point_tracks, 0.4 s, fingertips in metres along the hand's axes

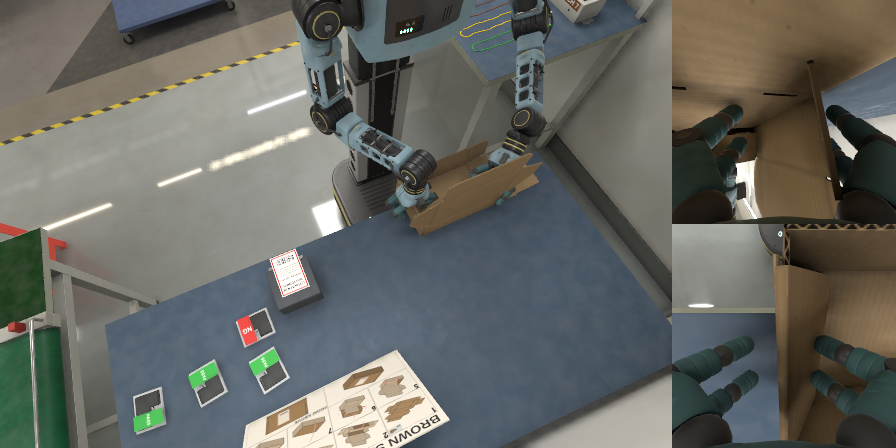R 216 -49 1065, 10 38 92, 91 -40 7, 49, tips 19 -33 116, 19 33 116, -19 32 116, -19 -32 116. L 441 -91 1070, -41 86 31, 76 51 -41, 77, tips 19 47 131, 19 -46 131, -19 -47 131, -19 47 131. Base. Camera 1811, -7 -39 -92
0: (412.8, 187.1, 0.954)
1: (398.1, 210.9, 1.062)
2: (419.2, 201.6, 1.067)
3 thumb: (0.019, -0.033, 0.116)
4 index: (0.019, 0.033, 0.116)
5 middle: (-0.019, 0.032, 0.116)
6 ring: (-0.019, -0.032, 0.116)
10: (507.2, 155.0, 1.032)
11: (500.2, 200.2, 1.050)
12: (469.6, 184.6, 1.090)
13 thumb: (0.019, 0.047, 0.131)
14 index: (0.019, -0.046, 0.131)
15 middle: (-0.019, -0.047, 0.131)
16 ring: (-0.019, 0.047, 0.131)
base: (0.000, 0.000, 0.000)

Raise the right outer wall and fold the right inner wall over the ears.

0: (415.0, 189.2, 0.964)
1: (399.4, 212.7, 1.071)
2: (418.5, 204.7, 1.078)
3 thumb: (0.019, -0.026, 0.110)
4 index: (0.019, 0.034, 0.116)
6 ring: (-0.019, -0.026, 0.111)
10: (505.1, 156.1, 1.041)
11: (499.8, 201.6, 1.055)
12: (467.7, 185.7, 1.101)
14 index: (0.019, -0.053, 0.131)
15 middle: (-0.019, -0.046, 0.131)
16 ring: (-0.019, 0.046, 0.131)
